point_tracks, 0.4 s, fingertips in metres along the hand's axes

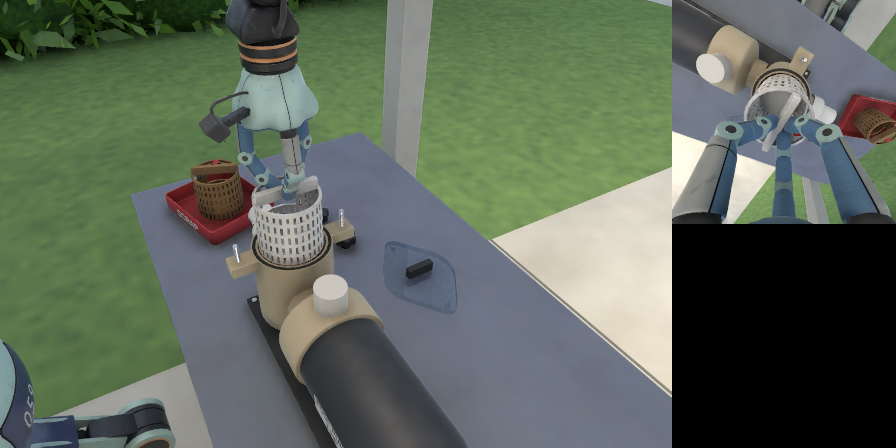R -65 -51 609, 2 78 63, -43 -56 71, 5, tips 0 -15 147, 7 3 146, -8 4 145. Base. Camera 1248, -2 -78 -63
0: (272.1, 89.9, 0.534)
1: (285.9, 186.8, 0.600)
2: (278.8, 176.7, 0.618)
3 thumb: (0.000, -0.015, 0.147)
4 index: (0.007, 0.003, 0.146)
5 middle: (-0.008, 0.004, 0.145)
base: (0.000, 0.000, 0.000)

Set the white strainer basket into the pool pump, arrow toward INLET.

0: (275.0, 109.4, 0.549)
1: (287.7, 201.2, 0.616)
2: (281.7, 192.4, 0.631)
3 thumb: (0.000, 0.003, 0.138)
4 index: (-0.005, -0.010, 0.135)
5 middle: (0.005, -0.010, 0.134)
